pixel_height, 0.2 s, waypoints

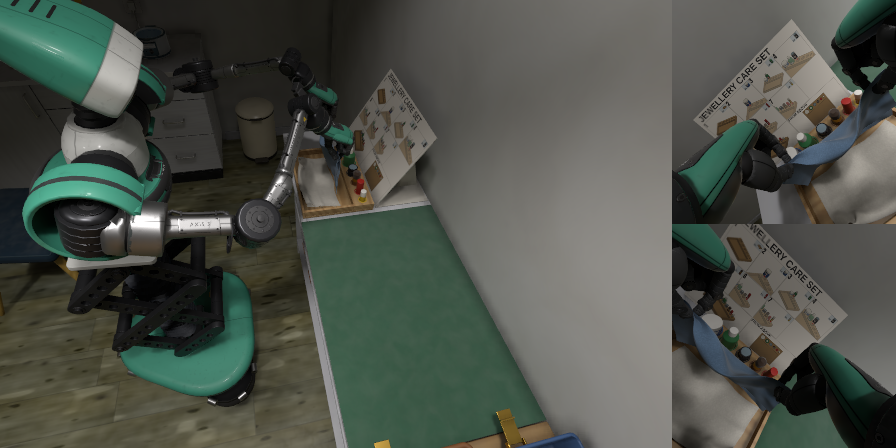R 38 675 844, 1 100 1, 94 -1 35, 0, tips 16 39 123, 16 54 124, 6 45 63, -10 43 56, -22 42 51. L -1 675 1013, 2 100 0, -100 2 -7, 0, tips 15 -39 123, 17 -53 124, 6 -45 62, -10 -43 56, -22 -42 51. Base. Camera 863, 4 76 65, 100 -5 0

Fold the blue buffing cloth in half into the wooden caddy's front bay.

Rt500509497i501492497m500500501r500500500l500500500 L325122189t501489496i501509496m500500500r500500500l501501501 B500500500
